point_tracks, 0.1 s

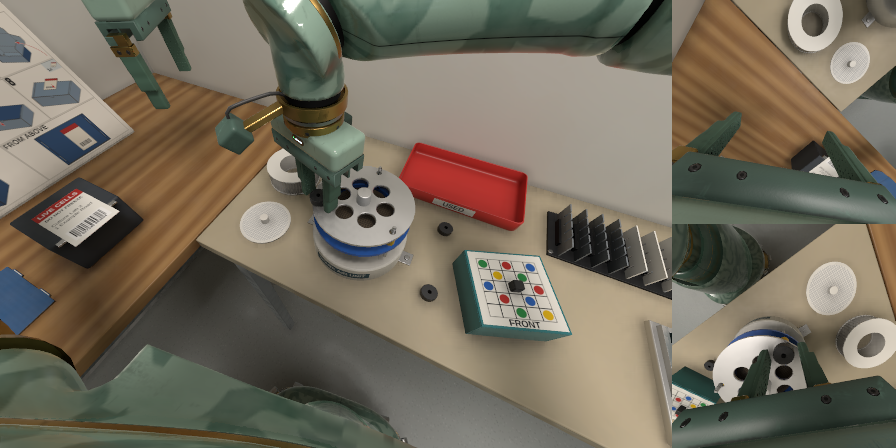R -24 -43 363, -1 57 82, -70 -59 40, 37. L -268 -235 404, 0 56 83, 6 83 -56, 110. Base. Head 17 56. Camera 407, 0 -56 -83
0: (313.1, 118.5, 0.264)
1: (331.9, 204.4, 0.351)
2: (305.7, 183.0, 0.374)
10: (116.4, -22.8, 0.305)
11: (156.8, 100.9, 0.368)
12: (182.1, 60.6, 0.440)
base: (0.000, 0.000, 0.000)
head: (0.302, 0.972)

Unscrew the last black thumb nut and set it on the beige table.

0: (313.1, 118.6, 0.263)
1: (323.1, 208.3, 0.347)
2: (314.0, 179.6, 0.378)
10: (116.3, -22.8, 0.304)
11: (156.7, 101.0, 0.367)
12: (182.0, 60.6, 0.440)
